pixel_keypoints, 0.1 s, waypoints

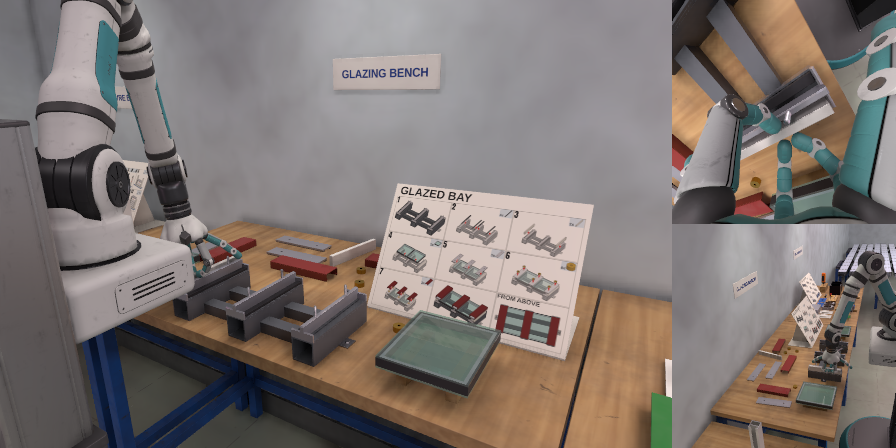R -330 125 1108, 17 95 25, -83 0 56, 19, tips 0 -19 131, 113 -37 129, 9 14 133, -9 14 133, -112 -36 130. Base. Camera 512, -2 -95 -30

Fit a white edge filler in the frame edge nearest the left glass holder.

R348503499367577496354575500t500498502i500500500m500500500r500500500l500500500 B500500500
